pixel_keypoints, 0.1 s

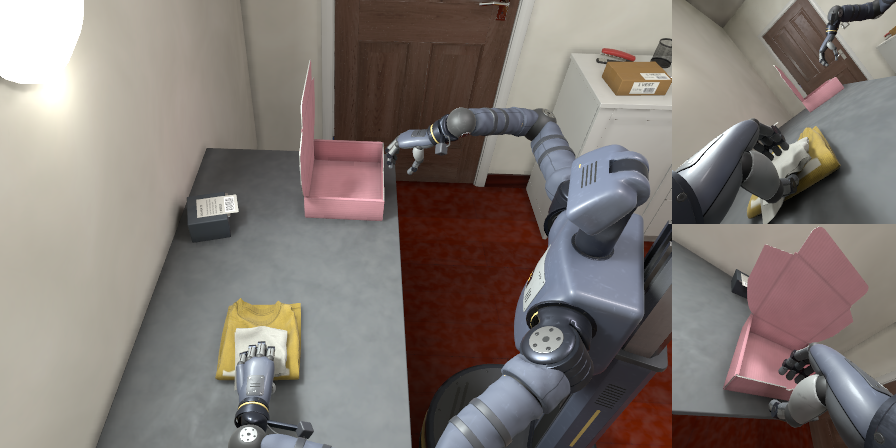R 184 -161 1465, -17 65 74, -91 -39 14, 39, tips 15 20 124, 21 74 125, 4 74 125, -13 75 122, -28 76 109. L -148 313 1139, -2 9 100, 1 100 -9, 39, tips 15 -21 124, 21 -75 125, 4 -75 125, -13 -72 121, -28 -74 110. Base. Camera 1879, 1 -71 -70

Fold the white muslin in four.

R576364500573418501555409500t500500500i500499500m500499500r500500500l500500500 L424725501430726501430691501t500496500i500502500m500501499r500503500l500502500 B500500500
